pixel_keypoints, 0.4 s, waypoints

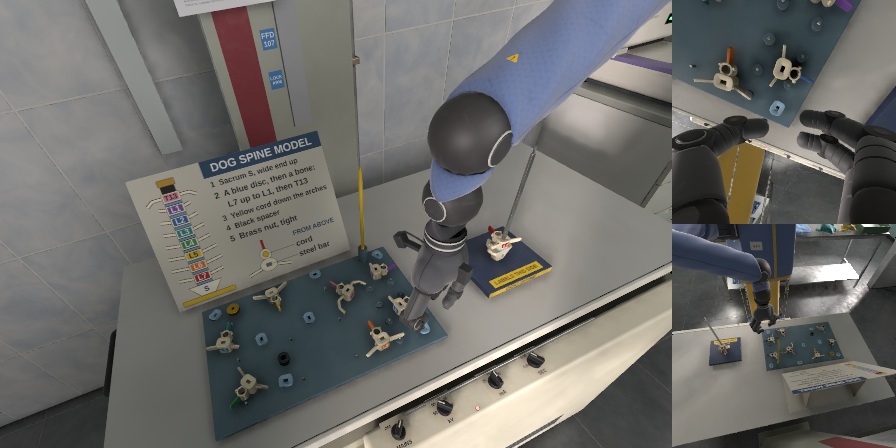R 178 160 618, 9 74 66, 71 -51 48, 34, tips 0 -29 158, 15 27 160, -15 27 160. Base. Camera 616, -9 -74 -67

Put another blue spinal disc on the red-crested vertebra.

R597583515581658511599627515t500500501i500500500m500500500 B500500500
